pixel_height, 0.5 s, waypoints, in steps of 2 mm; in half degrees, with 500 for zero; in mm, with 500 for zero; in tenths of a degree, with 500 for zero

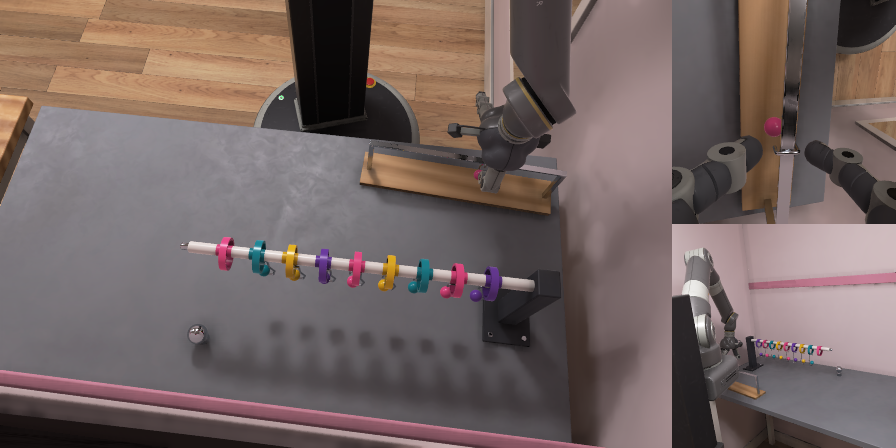R 294 859 486, 3 98 20, 17 -21 96, 35, tips 0 -30 176, 30 125 157, 0 28 178, -30 124 157. Base. Camera 1784, 0 92 38, 100 0 0

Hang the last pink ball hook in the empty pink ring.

R486160462500500500489t500506500i500500500m500493500r500500501 B500500500
